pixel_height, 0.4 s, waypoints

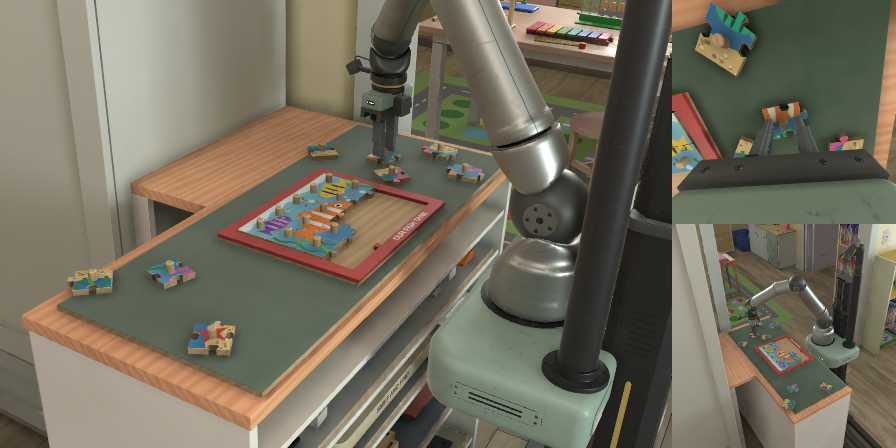R 113 606 1489, 0 100 0, 61 0 79, 30. Base. Camera 643, 1 46 89, 100 -3 0

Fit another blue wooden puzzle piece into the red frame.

R383148034500500500470 B500500500
